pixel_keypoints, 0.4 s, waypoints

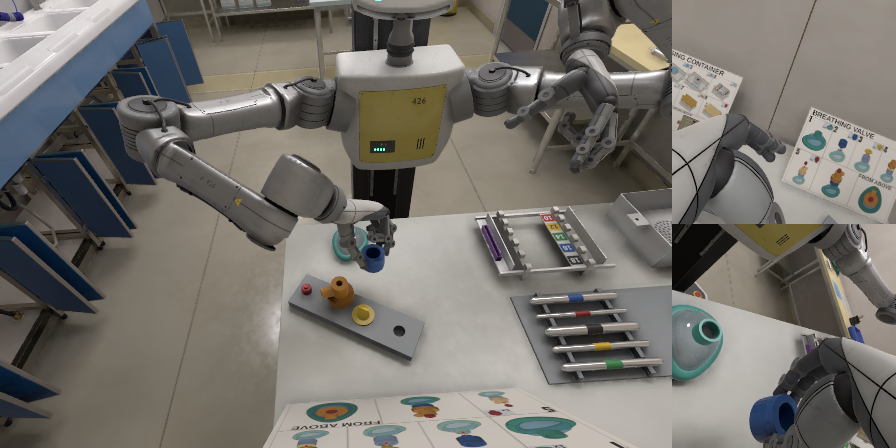R 70 58 670, 29 85 43, 76 -48 43, 36, tips 14 23 134, 26 76 136, 7 76 135, -11 46 60. L 321 -131 533, -67 71 23, -51 -66 55, 104, tips 9 10 133, 26 -112 135, 7 -113 135, -11 -44 71. Camera 1490, -6 -68 -73

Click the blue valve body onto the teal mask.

R504403568507491571524481550t504545481i497475492m499477490r500499501 L771279501674343500741406500t500500500i500500500r500500500
